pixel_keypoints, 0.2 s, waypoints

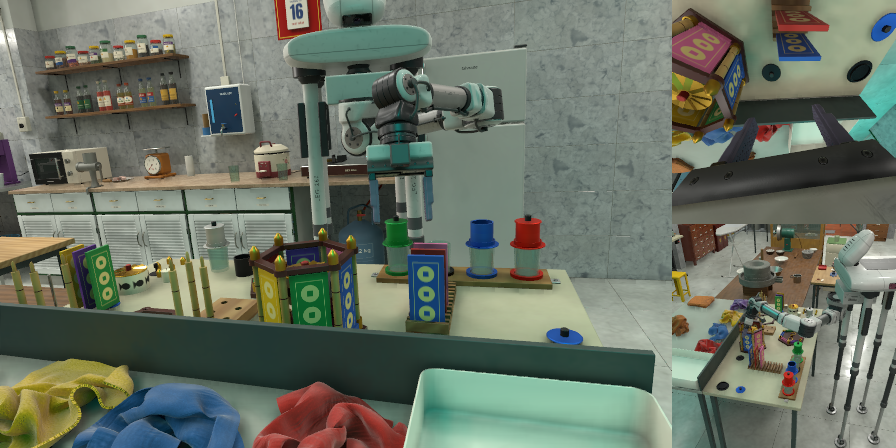R 114 -15 775, 4 99 -14, 99 -5 -9, 76. Base. Camera 416, -8 -97 -24

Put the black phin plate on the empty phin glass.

R591383466568491462626485462 B500500500
